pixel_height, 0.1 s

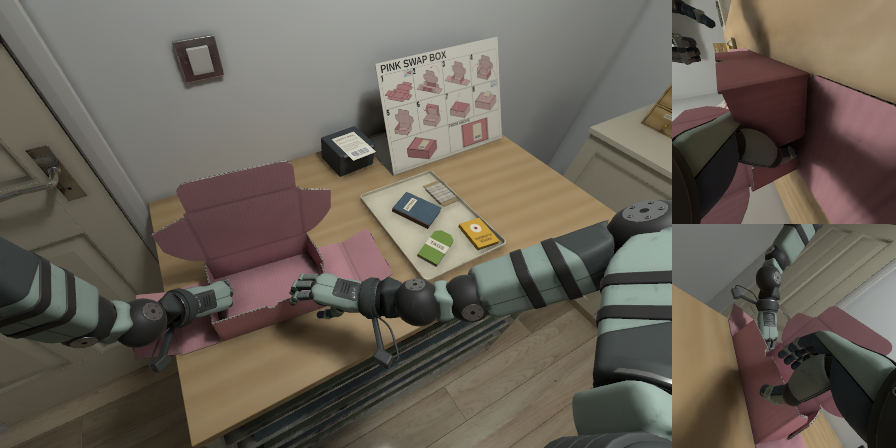R -50 549 281, -53 84 16, -80 -55 24, 44, tips 12 12 104, 17 68 106, 3 68 105, -11 69 102. L -249 619 341, -28 75 60, -94 -10 -32, 0, tips 11 -32 105, 18 -43 104, 3 -43 105, -11 -41 102. Base. Head -14 49. Camera 636, 0 75 66, 100 0 0

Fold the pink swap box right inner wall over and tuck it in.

R334298092501490504501t500499500i500500500m500500500r500500500 L216300005501500502500t504484494i500505498m501505498r501501500 B500500500 E500500
